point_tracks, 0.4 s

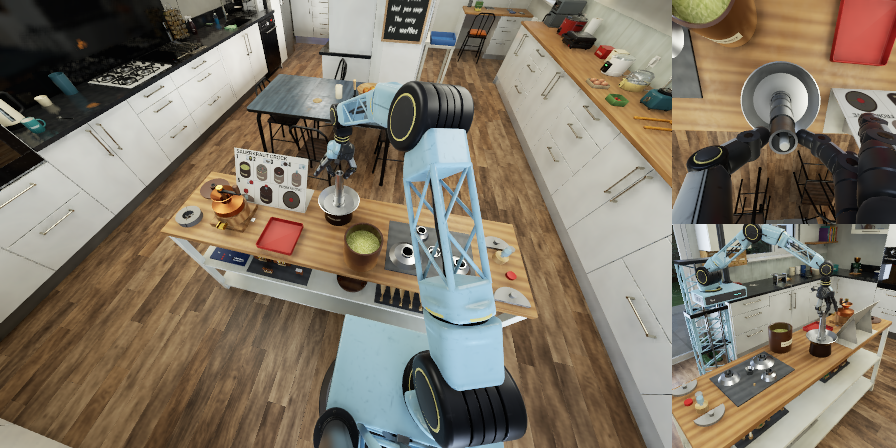R 15 -232 1035, -4 58 81, -97 -21 10, 33, tips 0 -31 176, 30 104 173, 0 26 178, -30 98 176. Base. Camera 994, 0 -60 -80
0: (339.8, 150.8, 0.938)
1: (343.9, 173.8, 1.032)
2: (332.7, 171.6, 1.038)
3: (0.000, -0.031, 0.176)
4: (0.030, 0.104, 0.173)
5: (0.000, 0.026, 0.178)
6: (-0.030, 0.098, 0.176)
base: (0.000, 0.000, 0.000)

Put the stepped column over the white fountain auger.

0: (339.5, 151.3, 0.928)
1: (346.5, 175.1, 1.021)
2: (329.5, 171.8, 1.030)
3: (0.000, -0.044, 0.176)
4: (0.030, 0.117, 0.163)
5: (0.000, 0.041, 0.178)
6: (-0.030, 0.115, 0.165)
